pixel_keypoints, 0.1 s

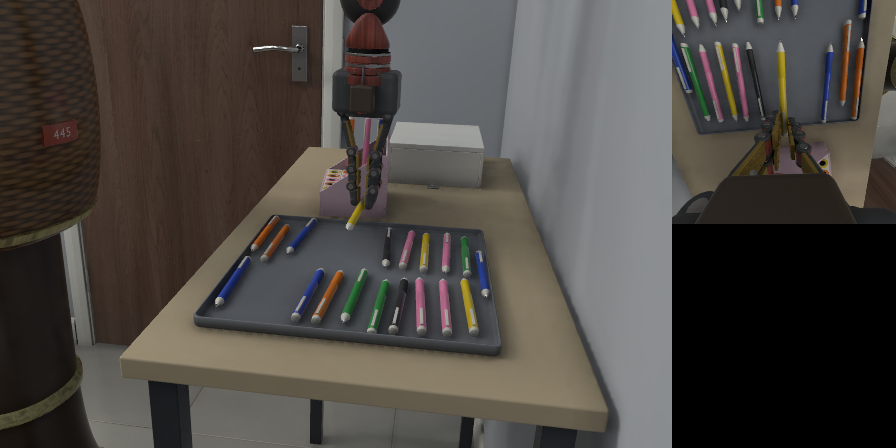R 41 -46 957, -2 94 34, -98 -9 19, 9. Base. Camera 347, 2 -94 -34

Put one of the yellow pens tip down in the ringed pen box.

R521315500528433508515432507 B500500500
